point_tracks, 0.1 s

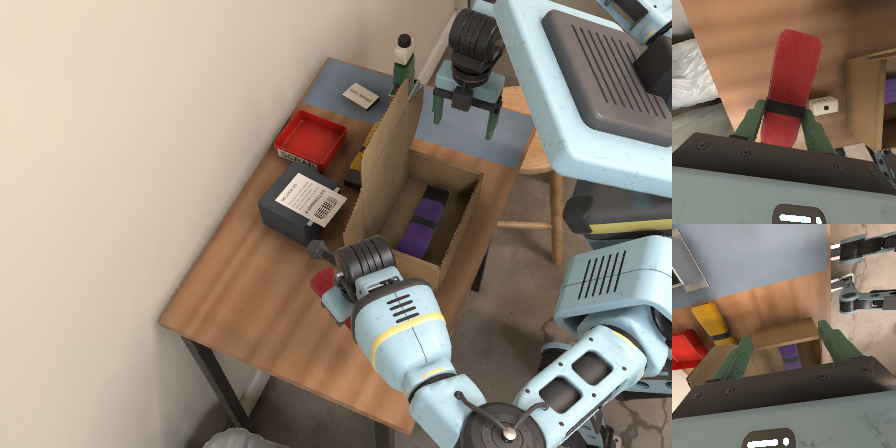R 238 -186 1340, 5 59 81, 90 33 -29, 90. L 28 142 1200, -7 41 91, 78 -55 30, 51. Base. Camera 1944, -7 -54 -84
0: (469.5, 74.5, 1.243)
1: (434.9, 114.7, 1.355)
2: (491.3, 131.7, 1.324)
10: (358.8, 284.3, 1.091)
11: (368.2, 295.4, 1.211)
12: (335.3, 320.6, 1.189)
base: (0.000, 0.000, 0.000)

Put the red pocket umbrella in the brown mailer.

0: (474.5, 50.9, 1.268)
1: (439.7, 93.3, 1.379)
2: (495.1, 109.7, 1.346)
10: (385.4, 272.4, 1.081)
11: (395.6, 288.1, 1.197)
12: (362.4, 303.1, 1.186)
